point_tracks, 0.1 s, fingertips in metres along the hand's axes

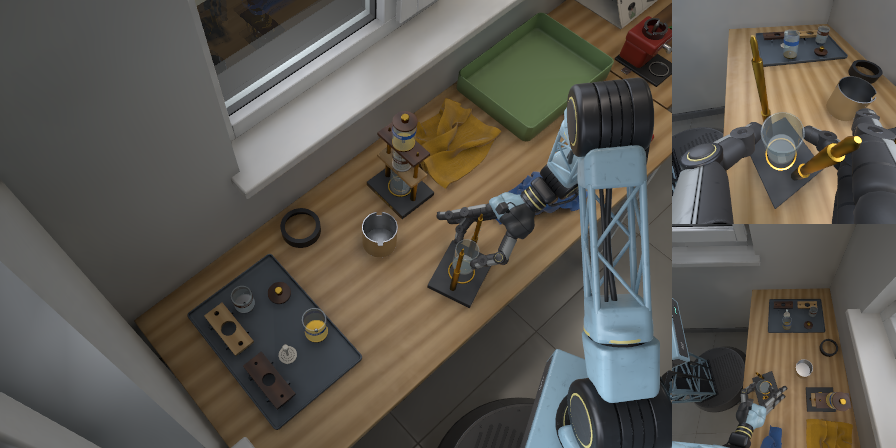R 323 60 1590, -70 61 37, -43 -78 46, 50, tips 0 -40 176, 30 101 174, 0 34 178, -30 101 174. Camera 1564, -5 -49 -87
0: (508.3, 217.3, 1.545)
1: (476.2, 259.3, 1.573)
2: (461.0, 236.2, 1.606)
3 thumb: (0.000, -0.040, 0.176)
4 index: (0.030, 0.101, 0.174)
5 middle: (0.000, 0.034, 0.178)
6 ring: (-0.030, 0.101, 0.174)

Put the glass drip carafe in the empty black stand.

0: (506.4, 223.5, 1.569)
1: (473.2, 262.2, 1.601)
2: (461.5, 244.2, 1.627)
3 thumb: (0.000, -0.027, 0.173)
4 index: (0.030, 0.107, 0.170)
5 middle: (0.000, 0.015, 0.173)
6 ring: (-0.030, 0.107, 0.170)
